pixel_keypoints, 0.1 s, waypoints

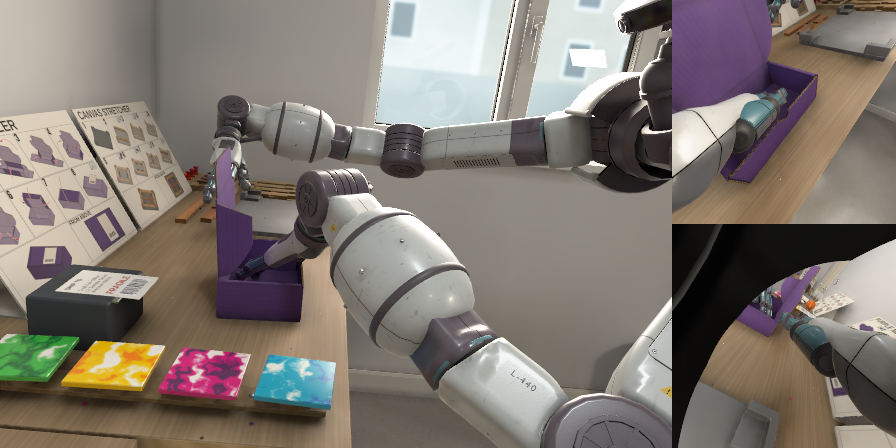R -256 -39 1139, -10 99 7, 3 7 -100, 35, tips 73 128 92, 38 177 119, 6 189 126. L -54 136 875, 19 87 46, 87 7 -49, 39, tips 72 -128 92, 38 -177 120, 14 -197 115. Base. Camera 1227, 10 -95 -28

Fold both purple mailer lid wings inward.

R394396501391473498387474505t500500500i499500500 L450534507480620507460617499t499499500i499500501m493510513 B500500500
